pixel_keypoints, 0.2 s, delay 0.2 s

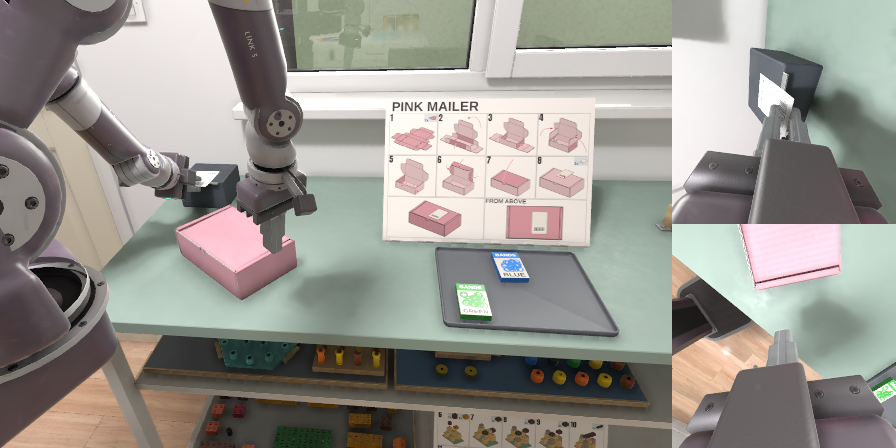R -102 30 693, -9 78 62, 70 -39 60, 0. L -337 -96 1021, 14 6 99, -6 100 -5, 14. Base. Camera 524, -4 -85 -52

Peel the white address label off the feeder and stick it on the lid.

R436432501 L331419497357439498358426497 B500500500
